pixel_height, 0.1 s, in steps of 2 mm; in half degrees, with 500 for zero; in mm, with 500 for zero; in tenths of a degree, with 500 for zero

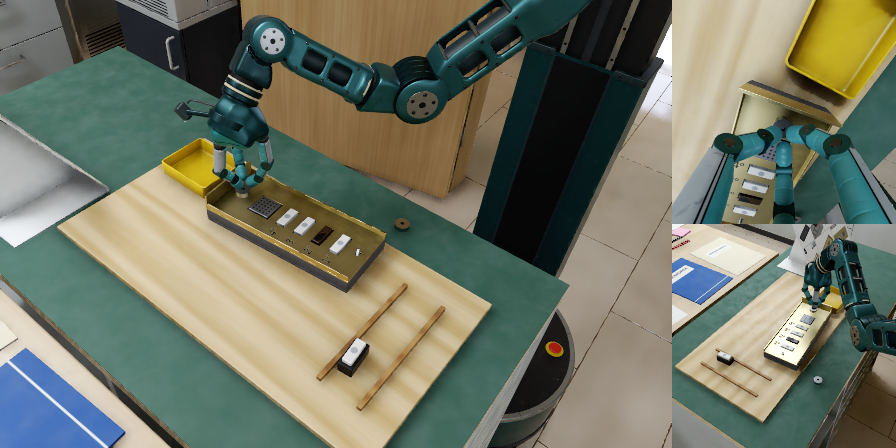R -133 657 771, 0 100 1, 67 -1 74, 7, tips 0 -11 153, 10 6 153, -11 6 153. Base. Camera 1591, 3 70 71, 100 -4 0

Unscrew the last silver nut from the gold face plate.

R242185457500508500498t500500500i500500500m501499499 B500500500
